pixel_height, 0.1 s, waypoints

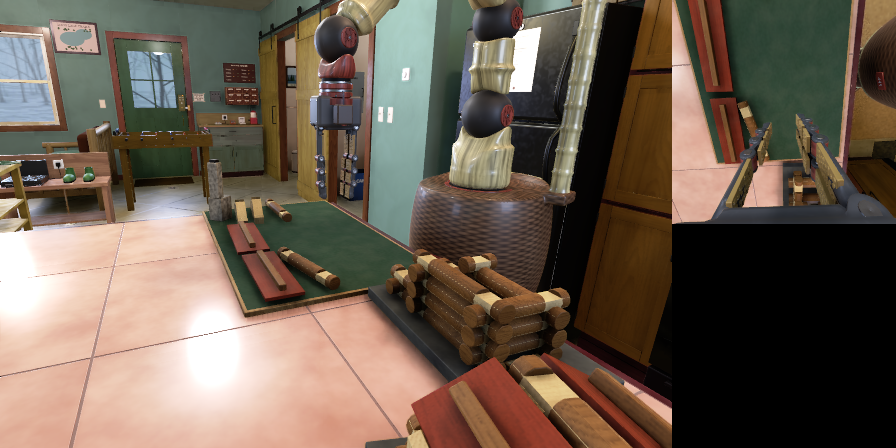R 1 172 801, 0 100 -1, 92 0 38, 39. Camera 331, 0 30 95, 100 -1 0

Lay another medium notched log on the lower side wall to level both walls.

R317182153501504500500
